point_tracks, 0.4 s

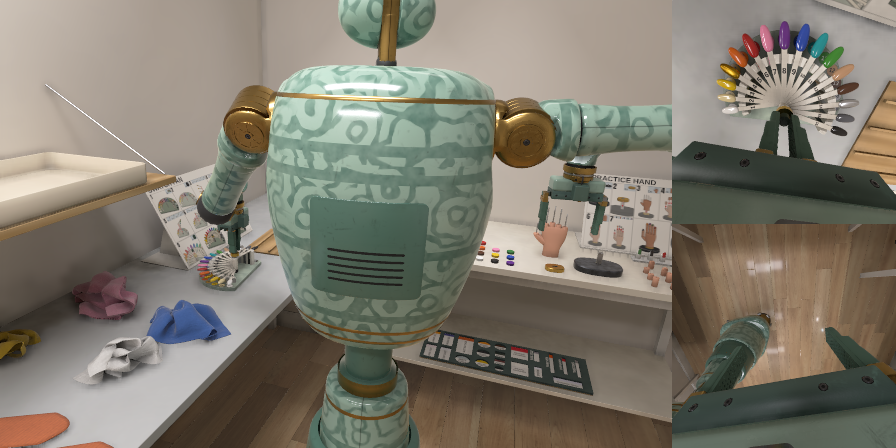R 560 8 1136, -3 95 32, 98 8 -16, 110. L -319 75 1482, -3 94 34, 33 -31 89, 14. Base. Camera 654, 2 -95 -32
0: (576.6, 177.8, 1.097)
1: (538.7, 224.2, 1.146)
2: (595.9, 228.6, 1.126)
10: (232.2, 210.5, 1.442)
11: (236.6, 244.8, 1.497)
12: (230.9, 248.6, 1.467)
base: (0.000, 0.000, 0.000)

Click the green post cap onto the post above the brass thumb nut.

0: (576.1, 177.7, 1.098)
1: (538.3, 224.1, 1.147)
2: (595.4, 228.4, 1.126)
10: (232.4, 213.0, 1.444)
11: (236.2, 247.7, 1.496)
12: (231.8, 250.7, 1.472)
